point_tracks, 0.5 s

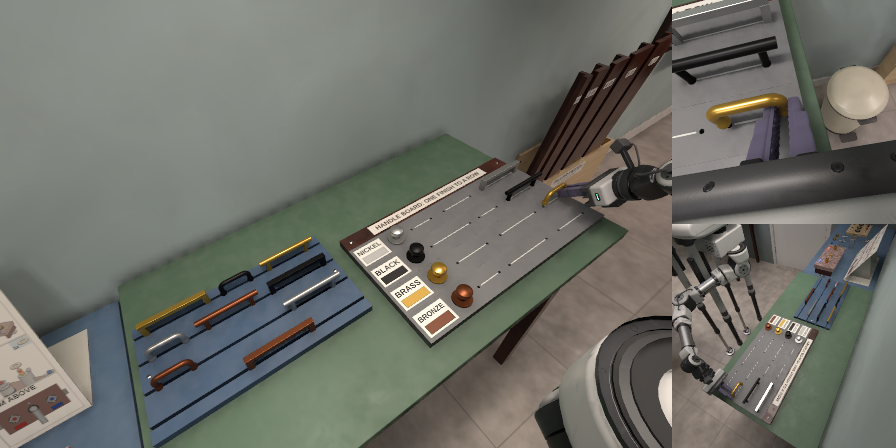R 577 -83 811, -30 0 95, 85 -45 27, 10. Base. Camera 613, -8 -70 -71
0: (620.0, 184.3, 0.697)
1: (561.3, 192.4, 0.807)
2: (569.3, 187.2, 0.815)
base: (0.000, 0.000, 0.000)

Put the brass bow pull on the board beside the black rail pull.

0: (619.6, 184.9, 0.698)
1: (562.5, 192.0, 0.810)
2: (567.7, 188.6, 0.815)
